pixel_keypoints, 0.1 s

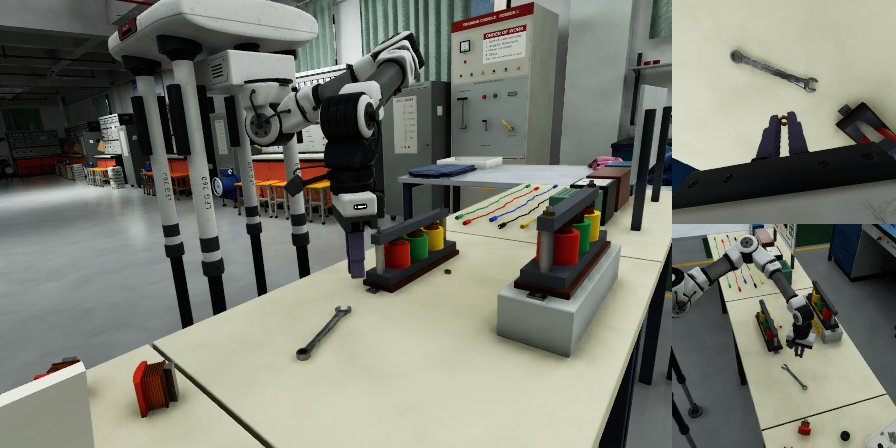R 31 67 593, 7 97 24, -16 -23 96, 11. Base. Camera 312, -7 -97 -25

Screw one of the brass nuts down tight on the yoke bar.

R521427551527540560523535539 B500500500
